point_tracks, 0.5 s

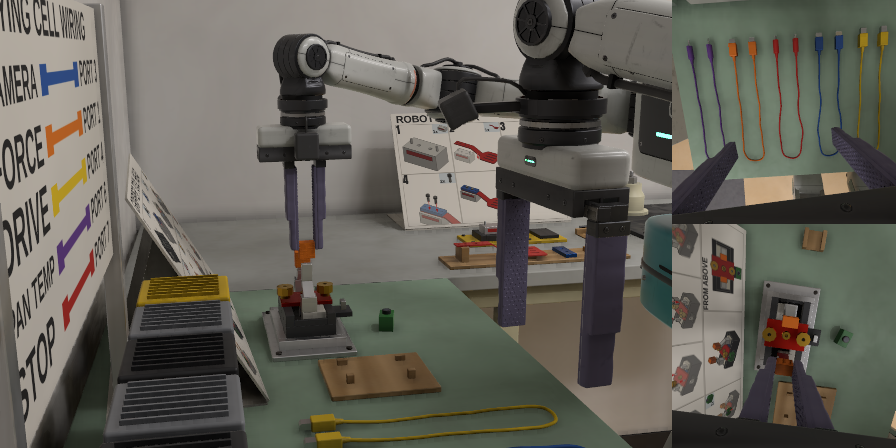R -43 23 1134, 2 98 22, 99 -5 15, 23. L 180 96 663, 1 98 22, -24 -21 95, 128. Base. Camera 420, -2 -98 -21
0: (303.0, 156.4, 1.108)
1: (290.5, 240.0, 1.131)
2: (319.8, 238.4, 1.137)
10: (555.1, 197.3, 0.637)
11: (508.6, 310.0, 0.733)
12: (597.7, 371.2, 0.593)
base: (0.000, 0.000, 0.000)

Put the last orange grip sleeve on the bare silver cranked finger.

0: (303.2, 162.8, 1.109)
1: (294.8, 246.0, 1.133)
2: (315.8, 244.8, 1.137)
10: (554.9, 197.3, 0.637)
11: (508.5, 310.0, 0.733)
12: (597.5, 371.3, 0.593)
